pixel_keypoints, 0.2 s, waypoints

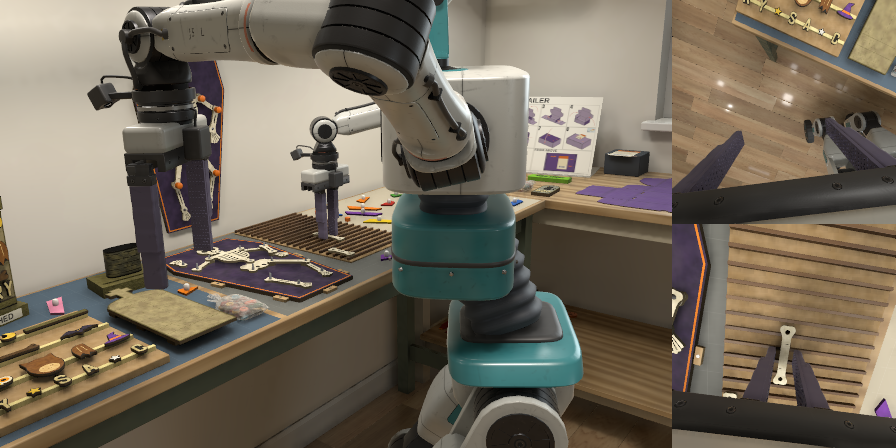R -20 21 1630, 4 96 27, 66 -23 72, 27. L -187 41 782, 4 96 27, 18 -27 95, 128. Base. Camera 478, -4 -96 -27

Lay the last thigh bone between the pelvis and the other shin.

R489442500487513504494510495 B500500500
